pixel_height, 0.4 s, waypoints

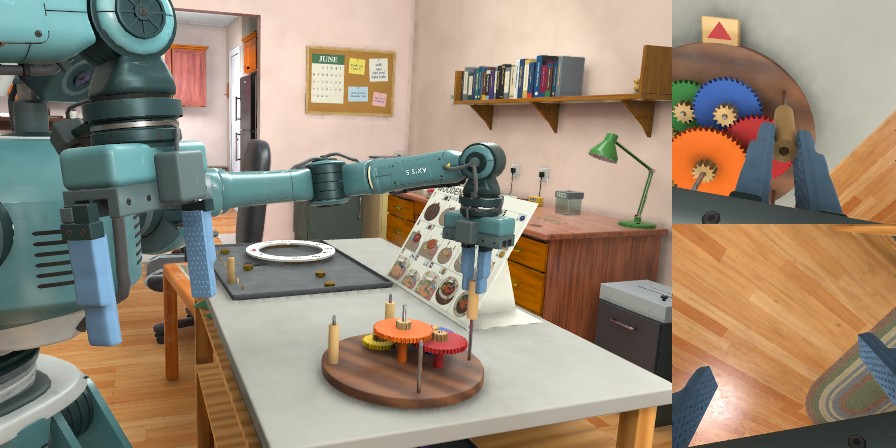R -132 142 433, 12 99 -4, 35 0 94, 110. L 242 268 962, 0 100 0, 69 0 -73, 16. Base. Camera 424, 0 17 98, 100 -3 0

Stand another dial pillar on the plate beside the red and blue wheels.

L472299128500500500484 B500500500
